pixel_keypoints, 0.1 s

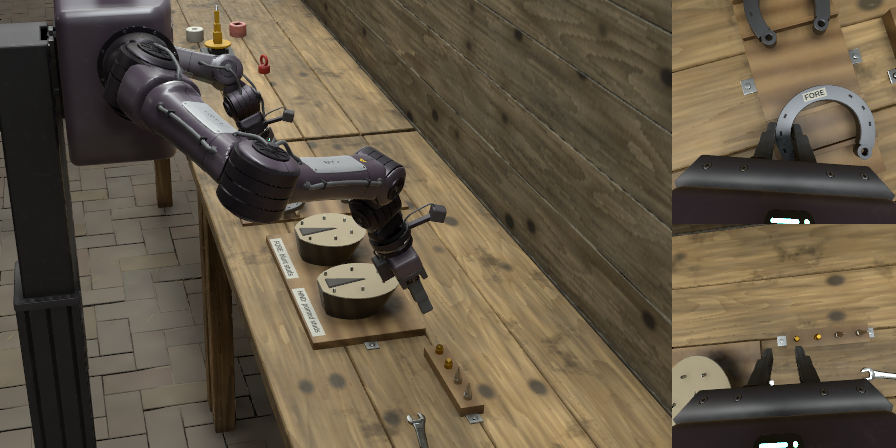R 146 129 1772, 40 77 51, 24 44 -86, 32. L -135 -92 2381, 35 85 39, -11 45 -89, 23. Camera 1029, 2 -89 -45

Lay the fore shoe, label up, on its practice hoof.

R558532500 L421366499440437503441432494
